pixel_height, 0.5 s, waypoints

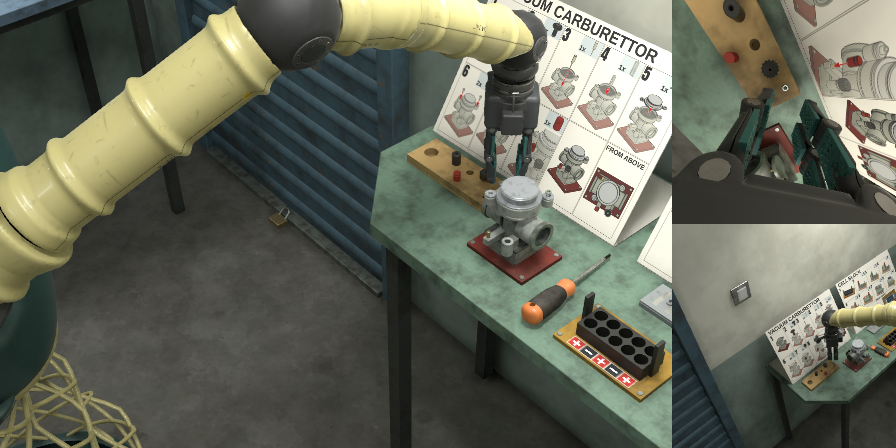R 226 971 1258, -1 100 -1, 99 1 -11, 32. Camera 1051, -3 65 76, 100 5 0

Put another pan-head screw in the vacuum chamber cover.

R503176055501484500500
